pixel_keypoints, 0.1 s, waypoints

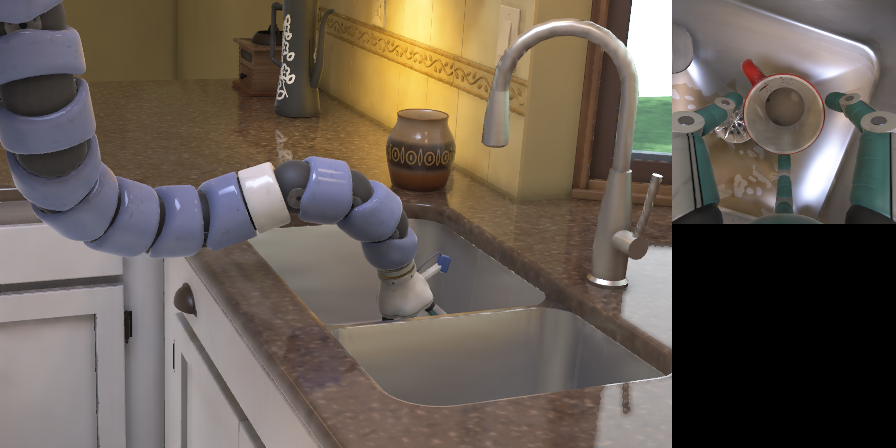R 131 200 1788, 24 82 51, 16 49 -86, 100, tips 0 -58 147, 50 29 146, -50 29 147. Camera 798, 4 -95 -30

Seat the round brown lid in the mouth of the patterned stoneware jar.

R550529489560597484574646495t500513500i489493500m510494500
